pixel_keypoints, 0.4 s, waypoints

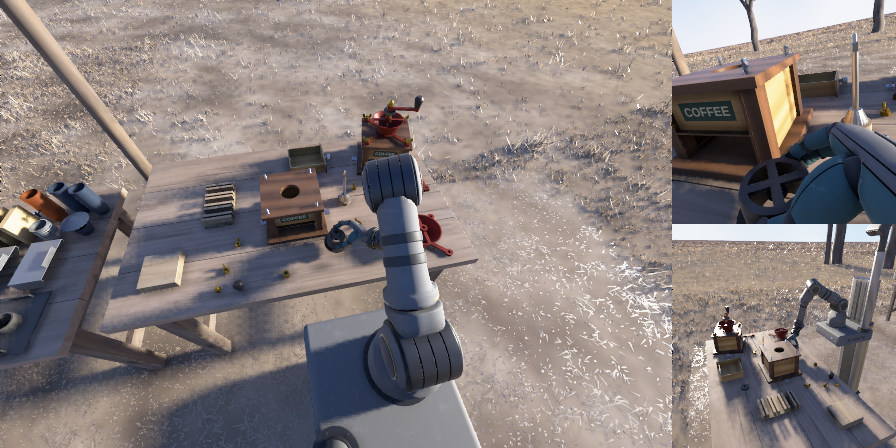R 1 44 818, -81 43 39, -15 -81 57, 51, tips 12 8 105, 18 71 105, 3 73 105. Base. Head -11 54. Camera 1525, 0 -58 -81

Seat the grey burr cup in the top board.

R532462449512506502510485492t504538490i499474495m501483497 B500500500 E500499
